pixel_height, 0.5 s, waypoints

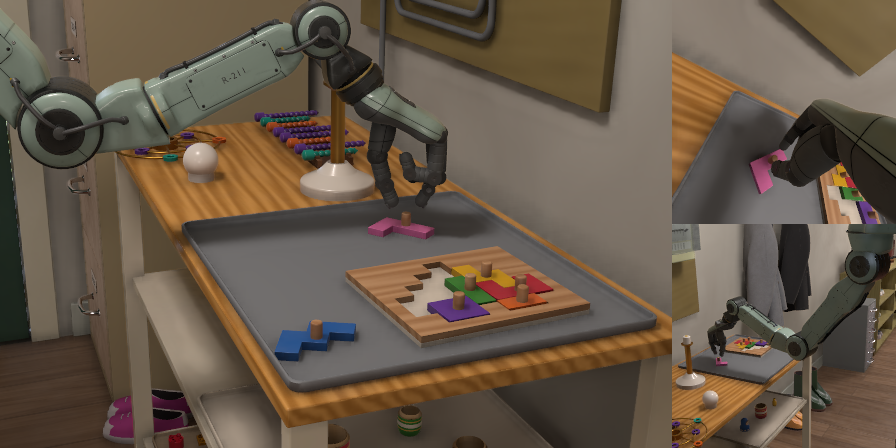R 103 420 1273, 0 100 0, 100 0 8, 10, tips 19 35 149, 21 77 150, 8 53 89, -13 48 79. Camera 478, 0 34 94, 100 -1 0

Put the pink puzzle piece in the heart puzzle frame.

R406208037500500500494t501505500i501494500m500500500r500500500
